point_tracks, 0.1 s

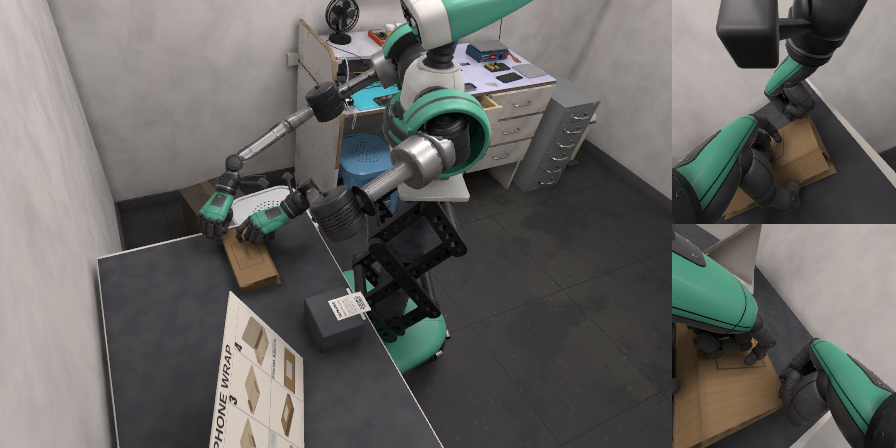R -330 50 1305, -13 89 44, -27 40 -88, 0, tips 21 44 80, 17 47 124, 6 43 75, -10 41 66, -22 38 59. L -238 47 1316, -41 73 54, 79 -1 62, 40, tips 16 -9 116, 15 -84 117, 6 -43 74, -10 -40 66, -22 -39 59. Base. Camera 995, 9 -72 -69
0: (219.5, 202.1, 1.252)
1: (220.5, 239.0, 1.314)
2: (217.0, 242.0, 1.296)
3: (0.021, 0.044, 0.080)
4: (0.017, 0.047, 0.124)
5: (0.006, 0.043, 0.075)
6: (-0.010, 0.041, 0.066)
7: (-0.022, 0.038, 0.059)
10: (265.8, 208.1, 1.251)
11: (261.1, 239.2, 1.334)
12: (242.3, 239.9, 1.297)
13: (0.016, -0.009, 0.116)
14: (0.015, -0.084, 0.117)
15: (0.006, -0.043, 0.074)
16: (-0.010, -0.040, 0.066)
17: (-0.022, -0.039, 0.059)
base: (0.000, 0.000, 0.000)

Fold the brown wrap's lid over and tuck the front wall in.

0: (219.5, 202.1, 1.253)
1: (220.6, 239.0, 1.314)
2: (217.1, 242.0, 1.297)
4: (0.016, 0.050, 0.125)
5: (0.006, 0.043, 0.074)
7: (-0.021, 0.039, 0.059)
10: (264.1, 209.0, 1.249)
11: (260.0, 239.8, 1.333)
12: (241.6, 240.8, 1.298)
13: (0.016, -0.010, 0.115)
17: (-0.021, -0.040, 0.059)
